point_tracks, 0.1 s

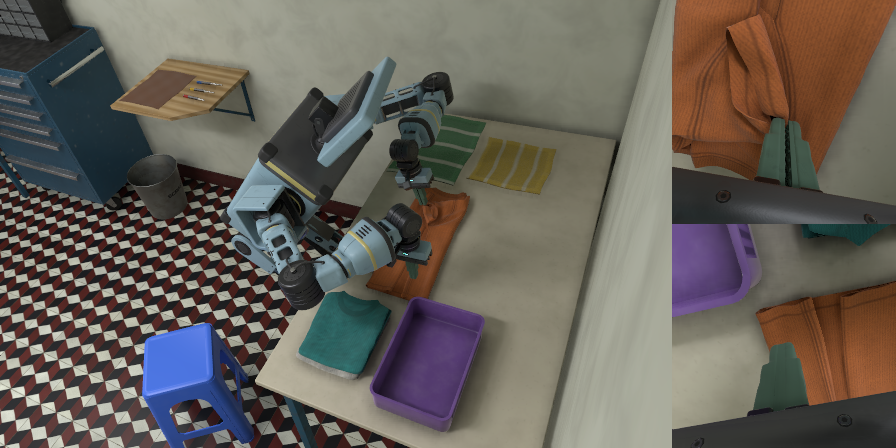R 218 139 1573, 21 71 67, -87 -17 46, 0. L 290 -78 1864, 37 73 57, -82 -3 57, 2. Base. Camera 2118, -13 -70 -70
0: (407.3, 243.1, 1.493)
1: (416.0, 273.3, 1.569)
2: (409.4, 271.8, 1.578)
10: (411.4, 171.4, 1.795)
11: (419.1, 199.7, 1.870)
12: (425.0, 199.7, 1.857)
base: (0.000, 0.000, 0.000)

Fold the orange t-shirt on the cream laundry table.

0: (407.4, 243.1, 1.493)
1: (416.0, 273.3, 1.569)
2: (409.4, 271.8, 1.578)
10: (412.8, 169.0, 1.786)
11: (420.5, 197.5, 1.860)
12: (426.4, 197.5, 1.848)
